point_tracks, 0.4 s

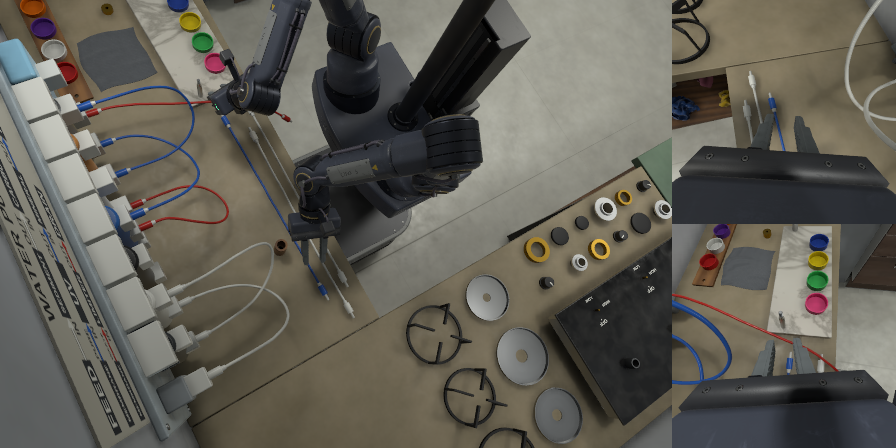R -286 -323 1191, -57 -25 78, 72 -61 33, 26. L -52 80 1148, -3 82 58, -96 13 -24, 29. Base. Camera 2087, 18 -27 -94
0: (238.2, 93.4, 1.097)
1: (210.5, 96.0, 1.183)
2: (225.4, 86.4, 1.198)
10: (313.2, 214.6, 1.079)
11: (302.9, 258.3, 1.142)
12: (323.3, 255.1, 1.154)
base: (0.000, 0.000, 0.000)

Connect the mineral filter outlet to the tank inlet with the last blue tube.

0: (240.1, 116.4, 1.145)
1: (217.2, 112.4, 1.236)
2: (233.3, 105.5, 1.249)
10: (318.9, 242.6, 1.096)
11: (315.6, 284.7, 1.162)
12: (334.3, 277.3, 1.176)
